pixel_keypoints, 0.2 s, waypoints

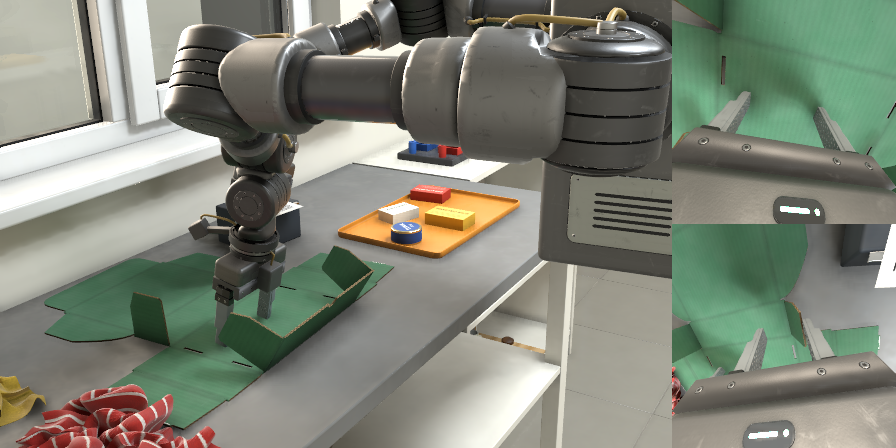R -141 11 1341, -23 92 32, 52 -17 84, 51. L -135 146 1179, -14 89 44, 52 -31 80, 89. Base. Camera 547, -4 -94 -34

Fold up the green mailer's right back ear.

R426411498393514486418513484 L415552504431634505384682503 B500500500
